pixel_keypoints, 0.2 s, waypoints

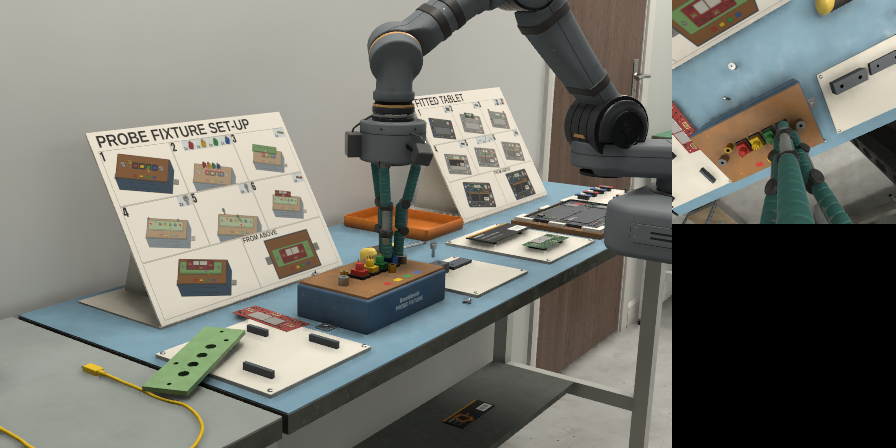R 83 37 1362, -1 97 23, 37 -21 91, 11. Base. Camera 429, 1 -97 -23

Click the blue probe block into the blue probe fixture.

R554422500549538502556532499 B500500500
